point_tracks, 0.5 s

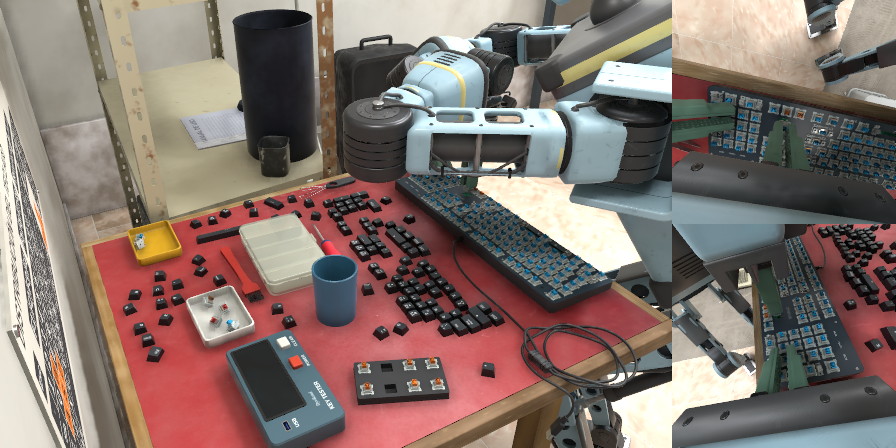R 216 -113 1200, 32 92 -21, -89 21 -39, 10. L 253 -84 1132, -2 85 53, 45 48 -75, 6. Base. Camera 1346, -2 -84 -54
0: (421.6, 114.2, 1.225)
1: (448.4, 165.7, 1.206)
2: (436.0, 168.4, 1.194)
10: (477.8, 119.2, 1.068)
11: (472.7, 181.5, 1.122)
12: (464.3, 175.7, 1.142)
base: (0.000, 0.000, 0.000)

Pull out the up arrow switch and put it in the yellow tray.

0: (421.6, 118.3, 1.229)
1: (448.0, 170.0, 1.211)
2: (435.8, 172.7, 1.199)
10: (476.5, 112.8, 1.062)
11: (470.7, 175.1, 1.118)
12: (464.2, 170.7, 1.133)
